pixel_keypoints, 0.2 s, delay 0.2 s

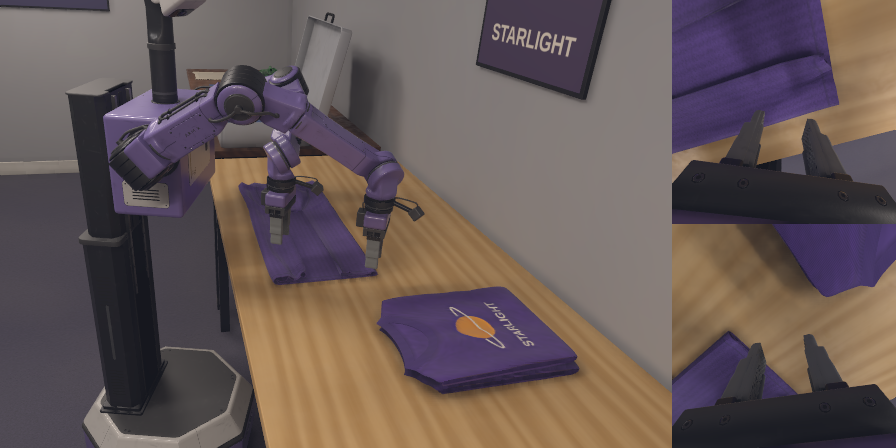R 87 77 1243, -6 91 42, -22 40 -89, 46. L -140 26 1340, -7 90 42, -22 40 -89, 46. Base. Camera 1494, 6 -90 -42

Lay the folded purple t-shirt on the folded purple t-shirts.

R539475531534534529535553530 L445459482441535482445517484 B500500500
